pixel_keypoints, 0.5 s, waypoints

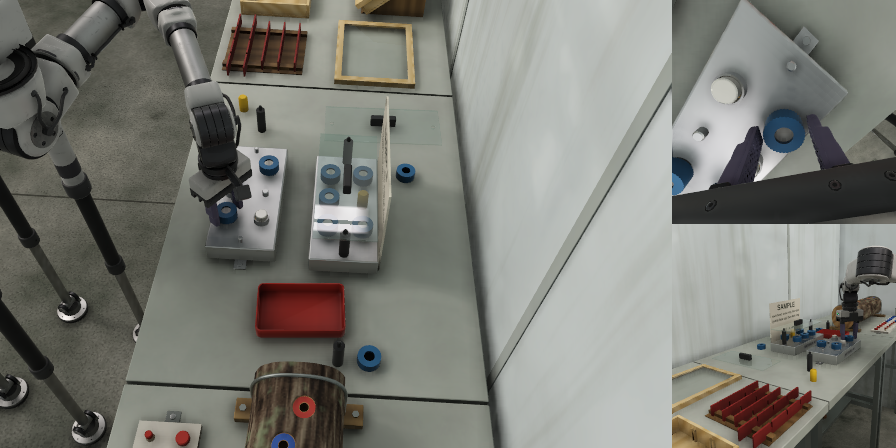R -215 -26 1164, -5 62 79, -66 57 -49, 50. Base. Camera 968, 4 -62 -78

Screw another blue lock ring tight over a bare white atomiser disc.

R384416500385460502395498498 B500500500
